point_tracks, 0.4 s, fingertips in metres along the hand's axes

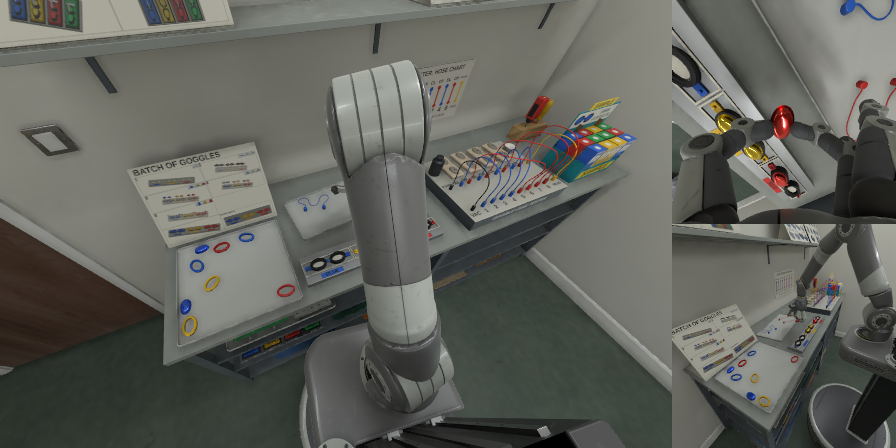R 88 -31 888, 1 53 85, 14 -84 52, 19, tips 0 -24 158, 30 105 172, 0 18 161, -30 95 176. Base. Camera 1593, 0 -62 -78
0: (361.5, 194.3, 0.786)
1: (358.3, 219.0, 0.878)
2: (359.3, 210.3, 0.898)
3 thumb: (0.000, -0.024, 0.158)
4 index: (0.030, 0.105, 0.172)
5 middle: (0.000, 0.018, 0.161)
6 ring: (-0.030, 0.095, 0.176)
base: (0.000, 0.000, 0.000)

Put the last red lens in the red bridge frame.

0: (392.9, 193.7, 0.788)
1: (386.5, 216.7, 0.884)
2: (385.3, 211.3, 0.896)
3 thumb: (0.000, -0.018, 0.155)
5 middle: (0.000, 0.010, 0.157)
